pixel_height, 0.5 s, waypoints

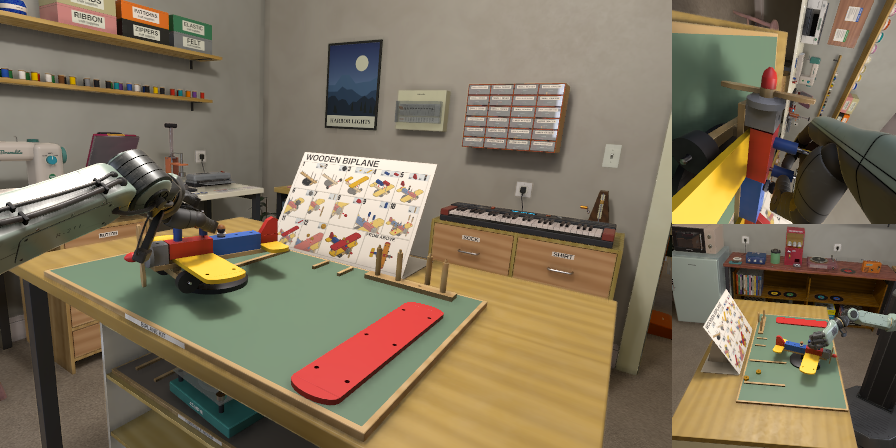R -247 199 819, 55 44 71, -78 -4 62, 3, tips 22 39 129, 24 68 131, 8 53 79, -14 50 71. Base. Camera 332, 1 22 98, 100 -5 0

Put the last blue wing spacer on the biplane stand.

R205226129500500500497t500503499i500497498m500500500r500500500 B500500500
